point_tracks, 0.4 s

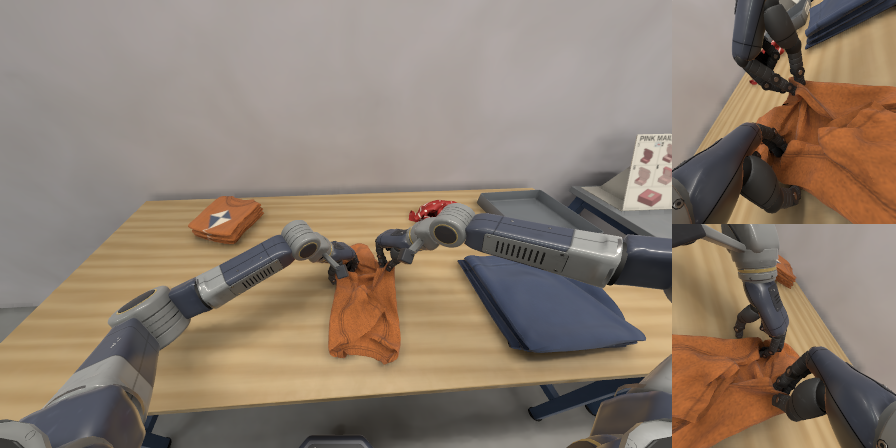R 137 112 622, 0 76 64, -67 -48 57, 0, tips 16 35 125, 24 50 126, 6 50 126, -10 43 56, -22 42 51. L 19 150 664, 0 76 65, -74 44 -51, 50, tips 15 -14 124, 24 -79 125, 7 -79 125, -10 -41 66, -21 -39 60. Base. Head 0 40. Camera 1386, 0 -76 -65
0: (391.7, 231.3, 0.545)
1: (387.3, 265.4, 0.616)
2: (381.6, 261.2, 0.628)
3: (0.016, 0.035, 0.125)
4: (0.024, 0.050, 0.126)
5: (0.006, 0.050, 0.126)
6: (-0.010, 0.043, 0.056)
7: (-0.022, 0.042, 0.051)
10: (342.2, 245.2, 0.587)
11: (332.7, 280.2, 0.646)
12: (349.8, 267.1, 0.682)
13: (0.015, -0.014, 0.124)
14: (0.024, -0.079, 0.125)
15: (0.007, -0.079, 0.125)
16: (-0.010, -0.041, 0.066)
17: (-0.021, -0.039, 0.060)
base: (0.000, 0.000, 0.000)
head: (-0.001, 0.701)

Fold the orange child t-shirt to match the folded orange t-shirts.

0: (391.7, 231.2, 0.545)
1: (387.5, 265.4, 0.616)
2: (381.6, 261.2, 0.628)
3: (0.021, 0.078, 0.101)
4: (0.017, 0.028, 0.114)
5: (0.004, 0.030, 0.112)
10: (342.1, 246.0, 0.589)
11: (333.3, 280.2, 0.650)
12: (348.8, 268.4, 0.682)
13: (0.015, -0.019, 0.124)
14: (0.024, -0.074, 0.125)
15: (0.006, -0.075, 0.125)
16: (-0.010, -0.041, 0.065)
